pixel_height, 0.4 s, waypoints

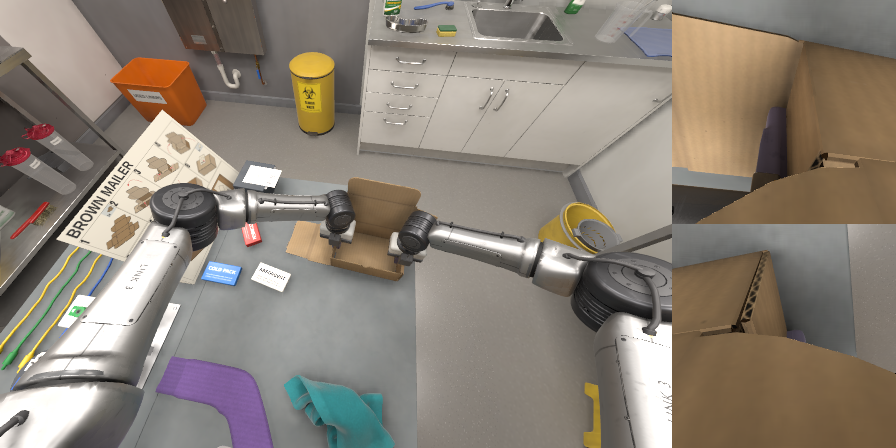R 196 669 259, 0 100 0, 97 0 -24, 9. L 4 672 313, -2 100 -6, 97 0 -24, 3. Base. Camera 693, 0 87 49, 100 0 0

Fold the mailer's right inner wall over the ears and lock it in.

R399256023500500500495 L336240020500500500521 B500500500
